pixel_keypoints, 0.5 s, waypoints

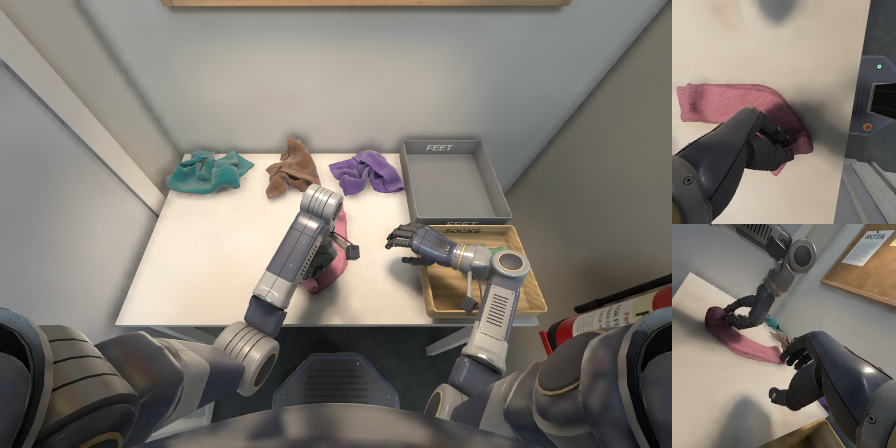R 159 71 692, -50 19 85, -71 -66 -27, 45, tips 15 16 124, 21 77 125, 4 77 125, -12 77 121, -28 79 109. L -68 129 693, -54 77 35, -54 1 -84, 2, tips 15 -38 126, 22 -54 127, 4 -55 126, -13 -47 121, -28 -49 109. Base. Head 0 58. Camera 1508, 0 -53 -85

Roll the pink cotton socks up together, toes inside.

R599532500570553501552527499t500500500i499500501m500500500r500500500l500500500 L501523527474575526477574517t502480493i498512495m500505498r500500500l500500500 B500500500
